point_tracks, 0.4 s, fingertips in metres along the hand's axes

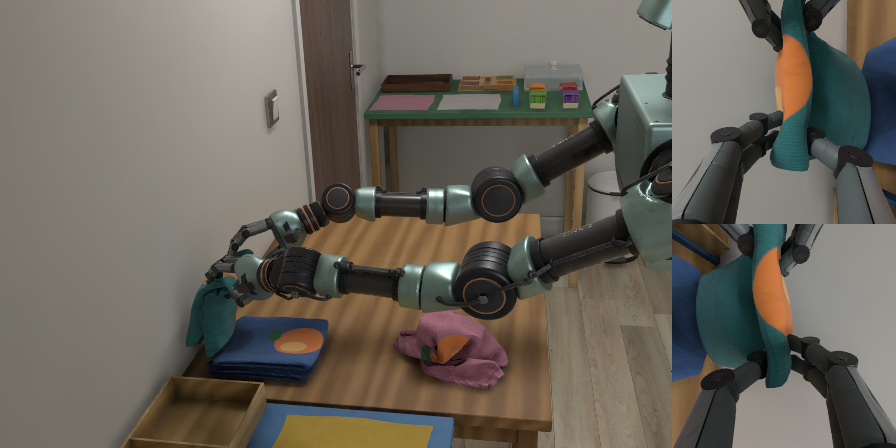R -201 66 1570, -89 46 -6, -43 -86 -28, 4, tips 0 -13 146, 12 8 148, -12 9 147. L -223 111 1475, -70 12 70, 43 86 28, 6, tips 0 16 146, 12 -7 147, -12 -8 147. Base. Camera 861, -7 -92 -39
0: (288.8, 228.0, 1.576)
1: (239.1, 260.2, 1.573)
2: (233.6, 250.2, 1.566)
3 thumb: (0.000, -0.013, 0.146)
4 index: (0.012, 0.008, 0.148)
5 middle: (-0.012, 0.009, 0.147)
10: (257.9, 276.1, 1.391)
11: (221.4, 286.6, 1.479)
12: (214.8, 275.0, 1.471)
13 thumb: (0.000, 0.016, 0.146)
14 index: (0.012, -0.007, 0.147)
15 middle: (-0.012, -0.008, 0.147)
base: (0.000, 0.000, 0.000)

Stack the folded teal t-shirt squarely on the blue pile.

0: (299.4, 235.2, 1.580)
1: (249.5, 266.8, 1.573)
2: (245.0, 258.5, 1.568)
3 thumb: (0.000, 0.013, 0.132)
4 index: (0.012, -0.014, 0.137)
5 middle: (-0.012, -0.010, 0.138)
10: (268.7, 284.3, 1.389)
11: (231.6, 292.6, 1.477)
12: (226.6, 283.8, 1.471)
13 thumb: (0.000, -0.009, 0.133)
14 index: (0.012, 0.013, 0.137)
15 middle: (-0.012, 0.012, 0.137)
